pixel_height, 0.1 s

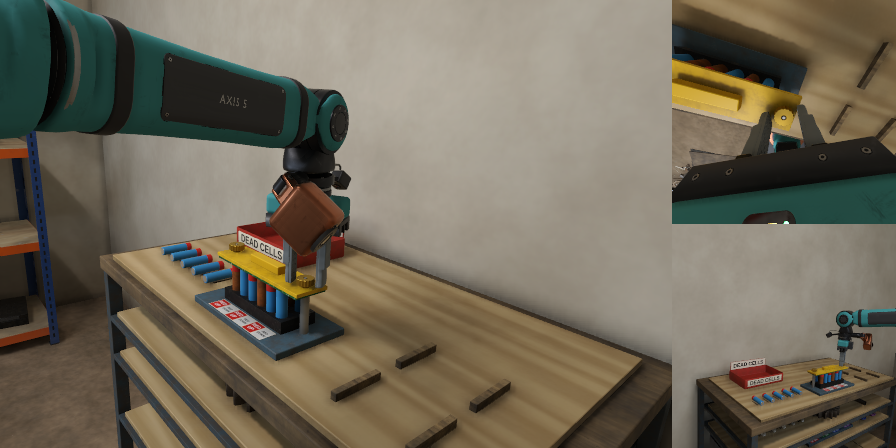R -32 261 666, 0 100 0, 95 0 -32, 37. Base. Camera 377, 1 26 97, 100 -5 0

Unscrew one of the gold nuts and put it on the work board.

R305276114 B500500500
